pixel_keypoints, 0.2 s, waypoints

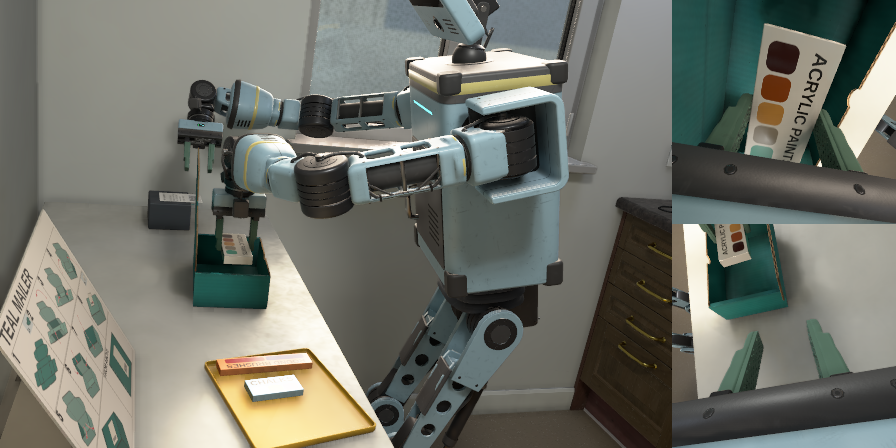R -344 -144 1673, 4 91 -42, -97 -7 -24, 45. L -222 45 1473, -13 94 31, 96 4 28, 60. Base. Camera 636, 13 -94 -31

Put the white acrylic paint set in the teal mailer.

R365353500 L402465515413542513380539517 B500500500
